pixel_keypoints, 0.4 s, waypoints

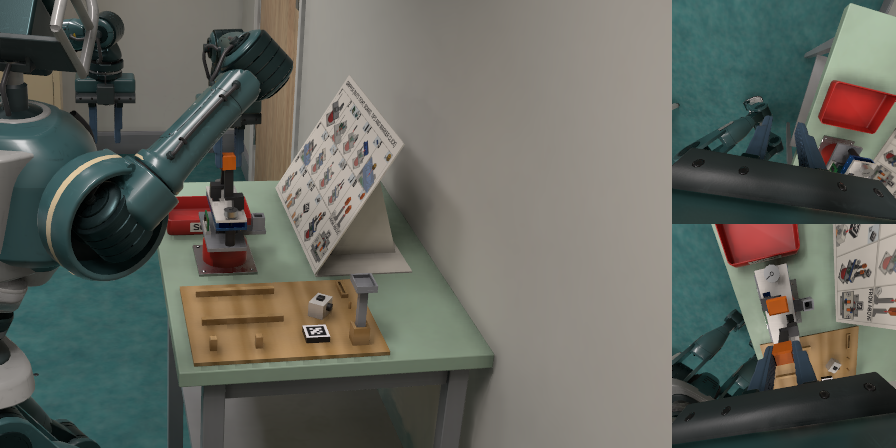R -194 -116 1957, -4 91 42, 97 -7 24, 23. L -445 -170 2097, -7 91 40, 97 -2 22, 32. Base. Camera 930, 7 -91 -41

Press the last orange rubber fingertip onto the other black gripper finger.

R392315502386410503398409500 L270278500 B500500500
